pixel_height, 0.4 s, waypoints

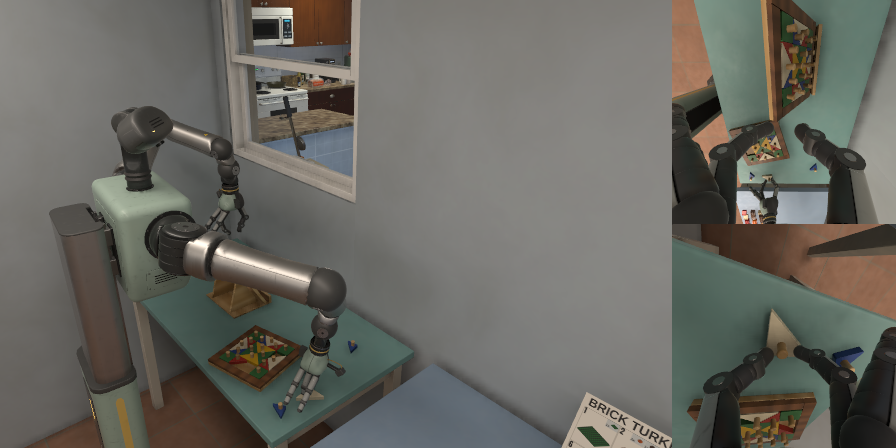R -73 1058 1150, -20 98 0, -43 -8 -90, 22, tips 0 -21 145, 23 103 129, 0 19 147, -23 102 129. L -372 747 1627, 0 100 -1, 80 0 60, 23, tips 0 22 145, 23 -103 129, 0 -19 146, -23 -101 131. Base. Camera 1091, 0 41 91, 100 -1 0

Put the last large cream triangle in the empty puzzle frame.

R309387033500500501482t500509500i500500500m500490500r500500500 L233229344500500500501t500500500i500500499m500500500r500498499 B500500500
